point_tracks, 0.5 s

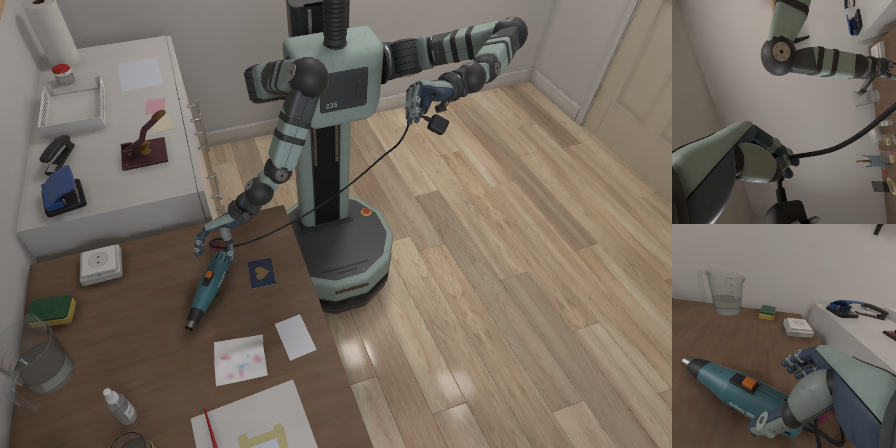R -306 78 1195, -13 97 21, -98 -16 15, 74, tips 13 -4 104, 18 82 105, 3 83 105, -11 83 102. L 162 -225 1023, -36 88 -31, 83 45 33, 0, tips 12 -45 100, 18 -38 104, 4 -31 99, -10 -38 103. Camera 1025, 0 -67 -74
0: (217.0, 207.3, 1.170)
1: (231.0, 257.1, 1.188)
2: (195.9, 250.7, 1.202)
3: (0.013, -0.004, 0.104)
4: (0.018, 0.082, 0.105)
5: (0.003, 0.083, 0.105)
6: (-0.011, 0.083, 0.102)
10: (427.1, 74.7, 1.060)
11: (414.0, 120.9, 1.026)
12: (406.8, 116.0, 1.019)
13: (0.012, -0.045, 0.100)
14: (0.018, -0.038, 0.104)
15: (0.004, -0.031, 0.099)
16: (-0.010, -0.038, 0.103)

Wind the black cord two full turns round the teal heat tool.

0: (218.3, 225.5, 1.203)
1: (232.1, 273.5, 1.222)
2: (197.9, 267.4, 1.235)
5: (0.003, 0.082, 0.105)
10: (426.8, 74.7, 1.059)
11: (413.8, 121.0, 1.025)
12: (406.5, 116.2, 1.019)
13: (0.024, -0.083, 0.060)
14: (0.013, -0.007, 0.080)
15: (0.005, -0.025, 0.095)
16: (-0.010, -0.038, 0.102)
